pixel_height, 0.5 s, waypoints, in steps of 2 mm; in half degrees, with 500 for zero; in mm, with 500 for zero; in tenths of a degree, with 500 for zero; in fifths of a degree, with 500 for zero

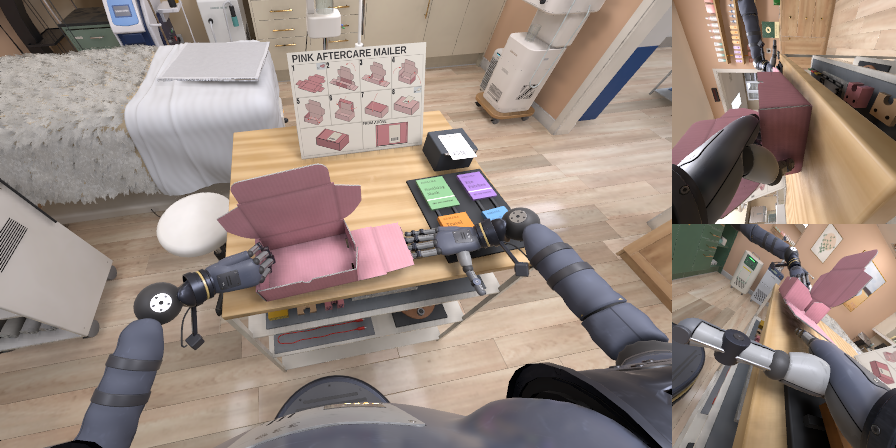R 245 634 331, -31 95 0, -95 -31 -1, 96, tips 122 1 32, 27 144 97, 4 155 101, -17 145 97, -39 125 83. L -176 571 305, 15 60 78, -98 22 2, 4, tips 15 -37 124, 21 -56 125, 4 -56 125, -13 -56 121, -28 -53 109. Base. Head -8 54. Camera 1482, 0 81 59, 100 0 0

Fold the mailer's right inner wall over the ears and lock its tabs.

R428262424t500500501i500499500m500501498r500500500l500500500 L262260455498500505507t500504500i500496500m500496500r500496500l500497500 B500500500
